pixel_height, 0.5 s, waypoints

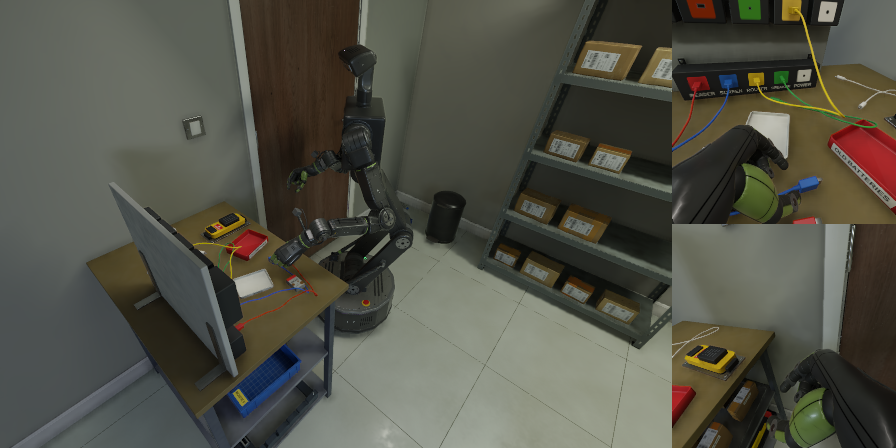R -179 788 1322, -41 71 -57, -81 -1 59, 19, tips 15 23 124, 15 71 125, 6 43 74, -10 41 66, -21 39 59. L -201 858 922, -45 79 42, 65 -3 76, 16, tips 15 -25 124, 15 -69 125, 7 -43 74, -10 -40 66, -21 -39 59. Base. Camera 909, 2 60 80, 100 -3 0

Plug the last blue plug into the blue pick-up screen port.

R292187121500500500499t500500500i500500500m500500500r500500500l501500499 L272258021499503503500t500500500i500500500m500500500r500500500l500500500 B500500500
